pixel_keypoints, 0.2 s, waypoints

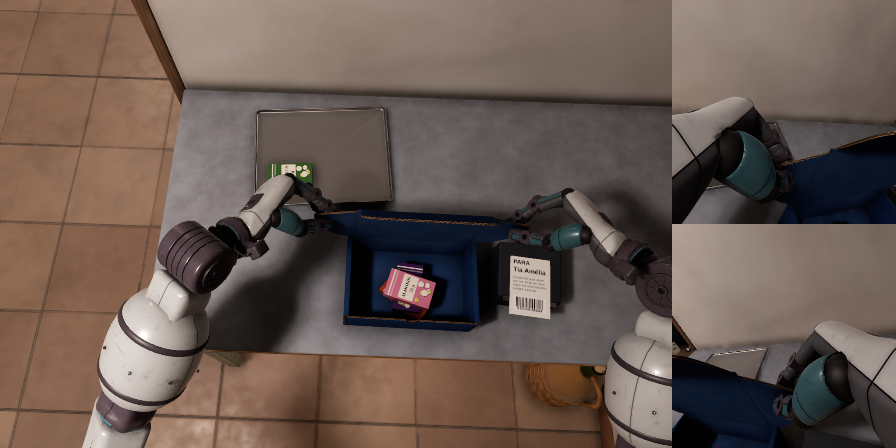R 318 6 912, -73 16 66, 8 -94 32, 0, tips 21 48 152, 29 65 154, 6 66 154. L -21 -13 914, 73 24 64, -3 95 -32, 0, tips 22 -48 153, 30 -65 155, 6 -66 154. Base. Camera 1044, 1 -35 -94

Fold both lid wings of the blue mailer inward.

R751515489677525493680506497t502517494i500487495m500495498 L433488489489507495488492496t502482494i499513495m500507497 B500500500
